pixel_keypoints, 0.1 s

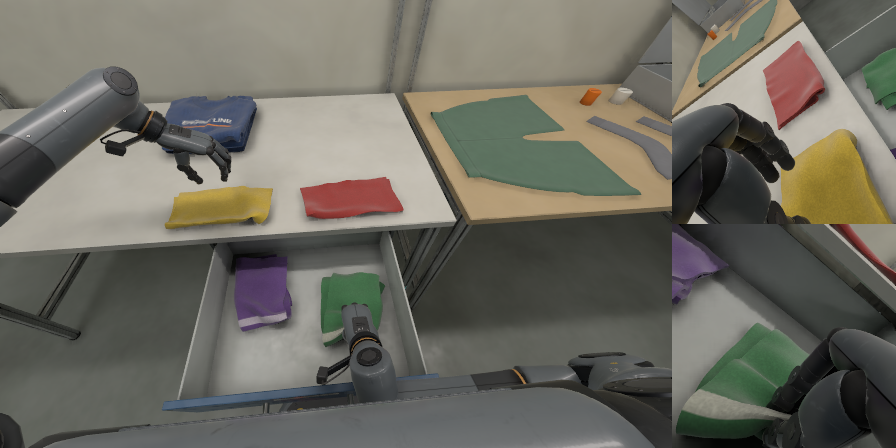R 34 262 646, -2 49 87, -8 -87 49, 5, tips 16 31 125, 24 52 126, 6 53 126, -13 47 120. L -310 -118 624, 3 61 79, -96 23 -14, 42, tips 17 -18 124, 26 -76 125, 6 -76 125, -15 -76 121. Base. Head -5 52. Camera 1365, 0 -61 -79

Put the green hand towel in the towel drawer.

R516639502513657504512647498t507548475i498472486m500484492r501497498 L351363501360432500390424501t500500500i500500500r500499500 B500500500
